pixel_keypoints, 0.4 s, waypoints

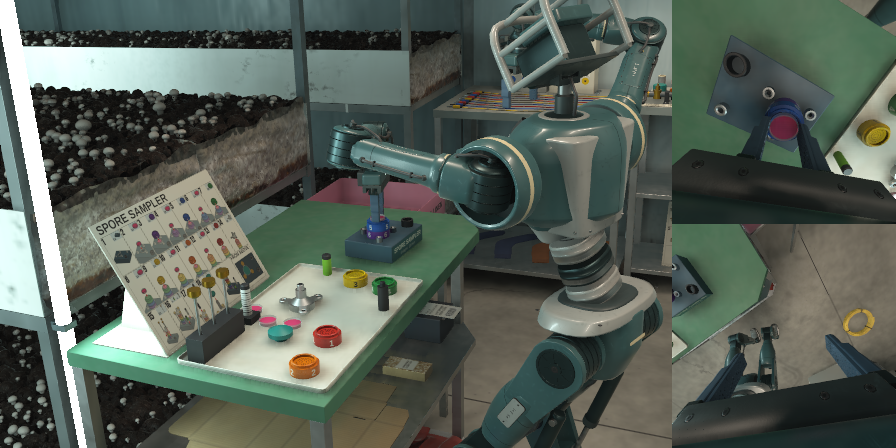R 478 -324 2152, 6 94 34, 72 -27 64, 110. L 105 -25 2093, 6 94 34, -25 35 -90, 38. Base. Camera 1653, -6 -94 -34

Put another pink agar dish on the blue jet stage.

R683243500 L538416500537492496543477503 B500500500
